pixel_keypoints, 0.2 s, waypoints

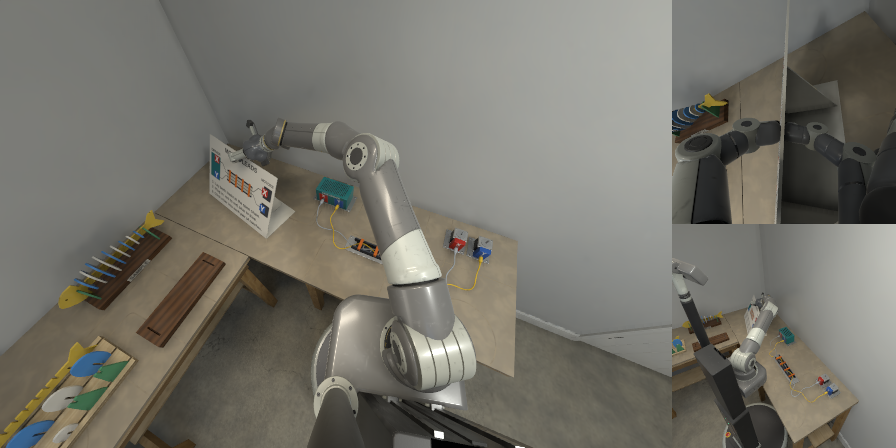R -395 -267 927, -79 14 60, 54 -33 78, 0, tips 0 -13 157, 30 121 160, 0 7 159, -30 120 161. Base. Camera 1693, 0 -53 -85

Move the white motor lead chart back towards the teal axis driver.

R421388498t500512492i500491507m500479486r500491507
